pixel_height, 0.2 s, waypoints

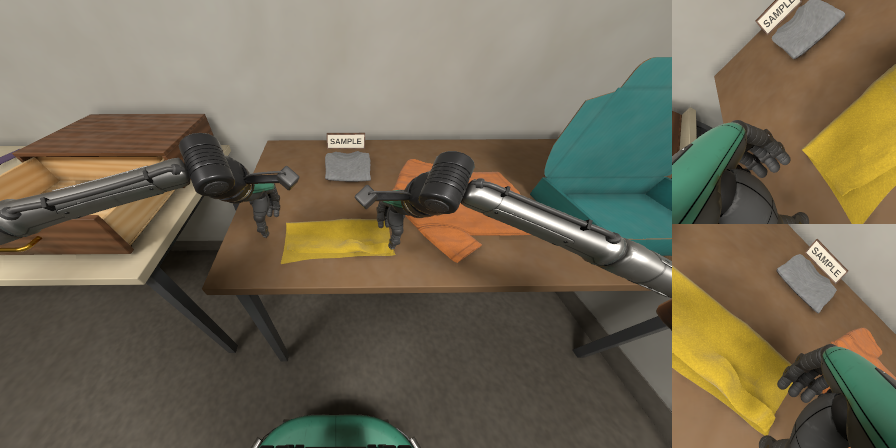R 116 373 336, 0 100 -5, -13 5 99, 50, tips 15 14 124, 21 79 125, 4 79 125, -13 80 121, -28 82 109. L -150 358 358, -1 100 -5, -7 -5 -100, 51, tips 15 -14 124, 21 -80 125, 4 -80 126, -12 -81 121, -27 -83 109. Base. Head 0 36. Camera 452, 0 72 70, 100 0 0

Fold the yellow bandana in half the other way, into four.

R385232074495503500499t500500500i500500500m500500500r500499500l500500500 L275222084495498500501t500500500i500500500m500500500r500500500l500500500 B500500500
